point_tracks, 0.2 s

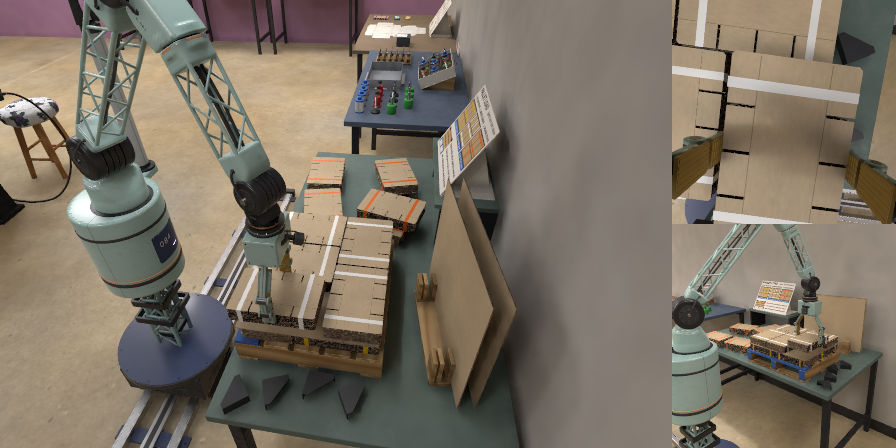R -156 190 1089, 3 78 63, -17 62 -76, 150. Base. Camera 1055, -3 -78 -63
0: (271.6, 261.8, 1.014)
1: (285.5, 271.1, 1.154)
2: (267.7, 319.2, 1.024)
base: (0.000, 0.000, 0.000)

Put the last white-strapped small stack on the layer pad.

0: (273.3, 267.9, 1.028)
1: (286.4, 277.6, 1.164)
2: (270.0, 322.9, 1.042)
